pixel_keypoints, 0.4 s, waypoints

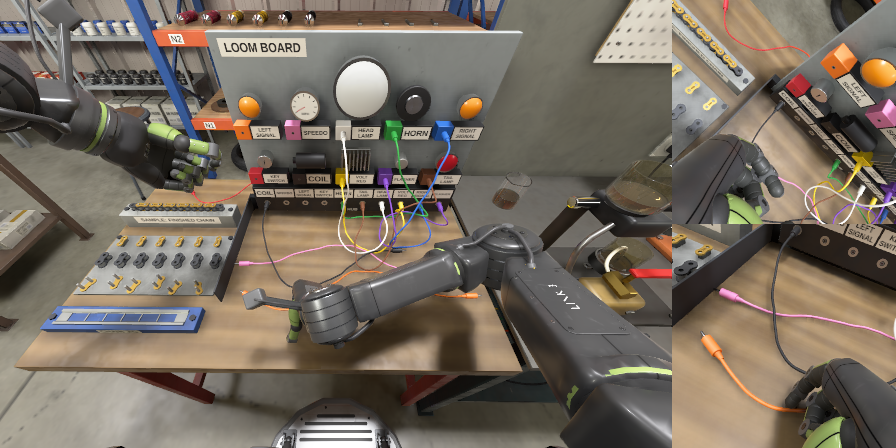R -93 201 524, -34 75 56, -3 -61 80, 44, tips 14 6 121, 14 86 122, 6 44 74, -10 40 66, -22 39 60. L -177 -97 388, 88 14 45, 46 -9 -88, 11, tips 17 -28 106, 18 -65 108, 7 -43 74, -10 -41 66, -21 -39 60. Base. Head 0 47. Camera 540, 0 -68 -73

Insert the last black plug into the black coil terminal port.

R465618438447696436452645453t502499500i501502500m500500500r500500500l500500500 L293374501388401495387412506t500500500i500499500m500500500r500500500l500500500 B500500500 E501500
